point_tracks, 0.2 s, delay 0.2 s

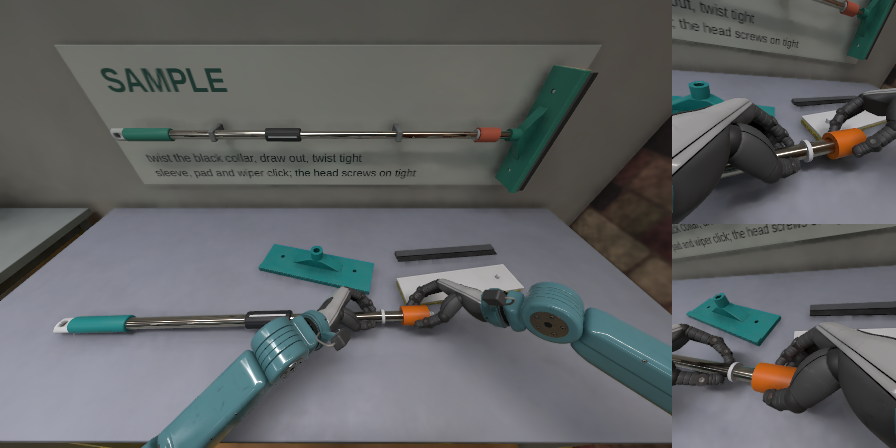R 177 194 491, -73 61 31, 2 -44 90, 34, tips 15 21 124, 21 69 125, 5 70 125. L 75 202 493, 78 47 42, 1 66 -75, 14, tips 15 -32 124, 21 -62 125, 4 -60 125. Base. Head 0 41. Camera 532, 0 -75 -66
0: (465.8, 283.1, 0.453)
1: (419.7, 322.1, 0.467)
2: (412.2, 302.4, 0.515)
3: (0.015, 0.021, 0.124)
4: (0.021, 0.069, 0.125)
5: (0.005, 0.070, 0.125)
10: (325.6, 297.0, 0.443)
11: (370.0, 322.6, 0.480)
12: (368.1, 307.5, 0.506)
13: (0.015, -0.032, 0.124)
14: (0.021, -0.062, 0.125)
15: (0.004, -0.060, 0.125)
base: (0.000, 0.000, 0.000)
head: (0.001, 0.720)

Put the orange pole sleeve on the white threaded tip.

0: (450.3, 283.7, 0.453)
1: (403.8, 319.6, 0.474)
2: (399.4, 305.5, 0.508)
3: (0.016, 0.033, 0.122)
4: (0.020, 0.061, 0.124)
5: (0.004, 0.067, 0.124)
10: (325.6, 296.7, 0.443)
11: (369.6, 319.1, 0.485)
12: (368.5, 310.3, 0.500)
13: (0.016, -0.047, 0.119)
14: (0.020, -0.051, 0.121)
15: (0.004, -0.055, 0.123)
